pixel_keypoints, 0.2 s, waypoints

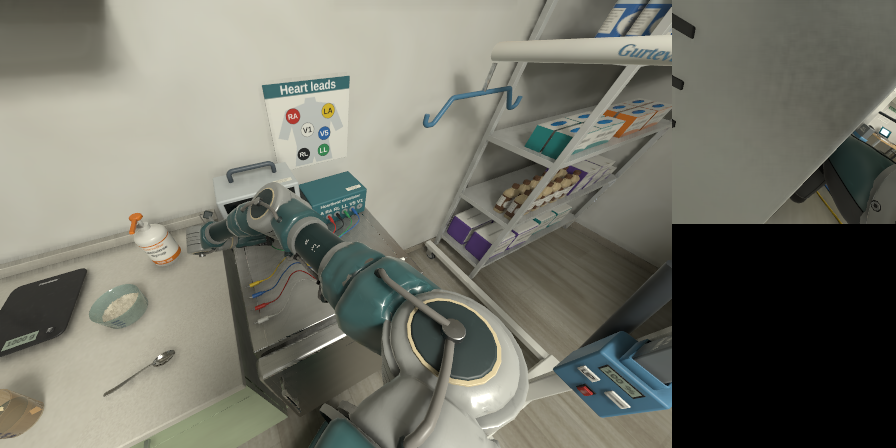R -229 54 783, 30 41 86, 83 -56 -3, 0, tips 19 35 106, 19 55 108, 7 46 62, -10 43 55, -22 42 50. Base. Head -53 44. Camera 1473, 0 -71 -70

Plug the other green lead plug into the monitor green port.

R412500503432523503436518503t500508496i502491494m500500500r500501500l501500500 B500500500
